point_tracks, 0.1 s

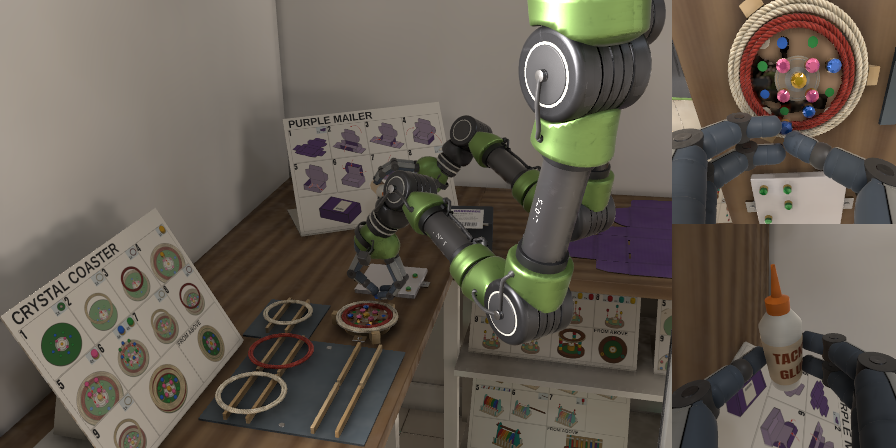R 107 -85 1828, -97 24 10, -26 -88 -40, 26, tips 0 -22 145, 12 21 146, -12 21 146. L 84 140 1551, 6 92 38, -89 -12 43, 0, tips 0 9 129, 12 -11 132, -12 -5 129. Base. Camera 1546, -5 -93 -38
0: (432.0, 173.6, 1.816)
1: (383.5, 195.2, 1.838)
2: (378.8, 177.4, 1.819)
3: (0.000, -0.022, 0.145)
4: (0.012, 0.021, 0.146)
5: (-0.012, 0.021, 0.146)
10: (375.5, 238.5, 1.505)
11: (373.1, 293.8, 1.555)
12: (382.4, 295.5, 1.546)
13: (0.000, 0.009, 0.129)
14: (0.012, -0.011, 0.132)
15: (-0.012, -0.005, 0.129)
base: (0.000, 0.000, 0.000)

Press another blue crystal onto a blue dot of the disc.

0: (431.9, 173.6, 1.816)
1: (382.8, 192.4, 1.835)
2: (379.5, 180.2, 1.822)
3: (0.000, -0.014, 0.143)
4: (0.012, 0.016, 0.145)
5: (-0.012, 0.014, 0.143)
10: (370.4, 245.3, 1.477)
11: (368.1, 301.5, 1.526)
12: (377.6, 303.3, 1.517)
13: (0.000, 0.005, 0.127)
14: (0.012, -0.007, 0.130)
15: (-0.012, -0.005, 0.130)
